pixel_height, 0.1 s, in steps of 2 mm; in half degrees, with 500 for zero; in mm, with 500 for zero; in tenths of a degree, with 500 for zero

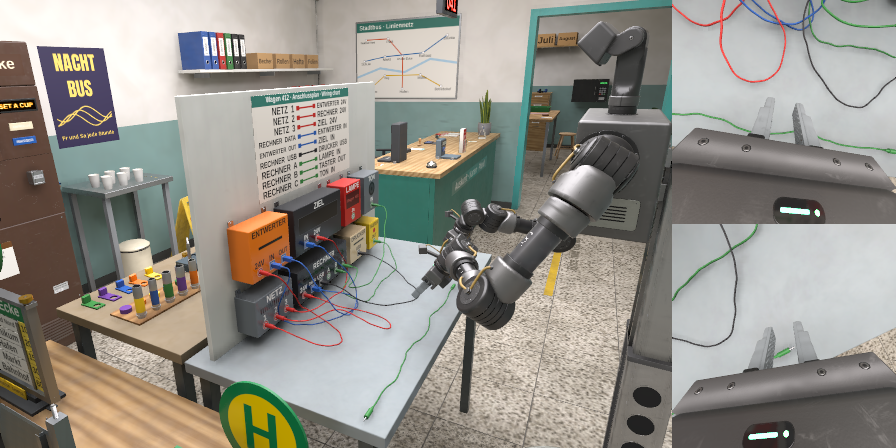R 403 666 1589, -31 90 32, 72 0 69, 27. L 241 665 1290, -54 79 29, 49 1 87, 27. Base. Camera 1622, -1 32 95, 100 3 0

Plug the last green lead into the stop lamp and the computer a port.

R445254477500500499500 L416291477500500499500 B501500500
